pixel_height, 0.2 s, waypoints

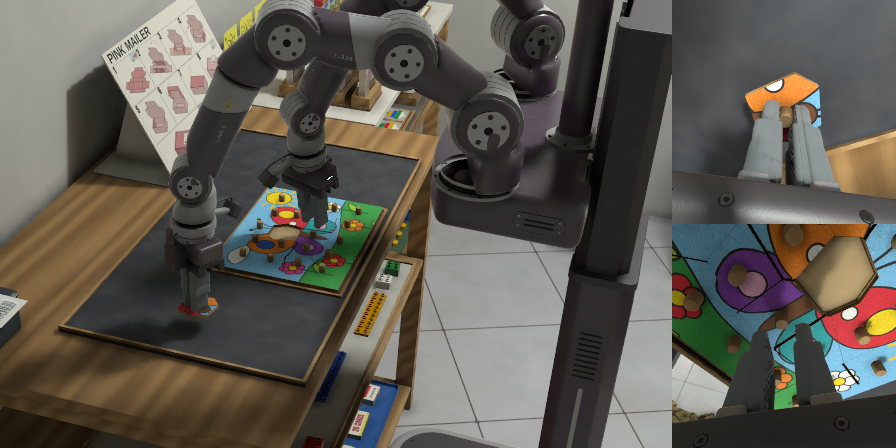R 1 980 1681, 12 98 14, -76 0 65, 20. L -186 981 1406, 0 100 0, 66 0 -75, 10. Base. Camera 1041, 2 51 86, 100 -4 0

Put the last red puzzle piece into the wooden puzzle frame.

R317209069499481501540 L201292061500520500490 B500500500
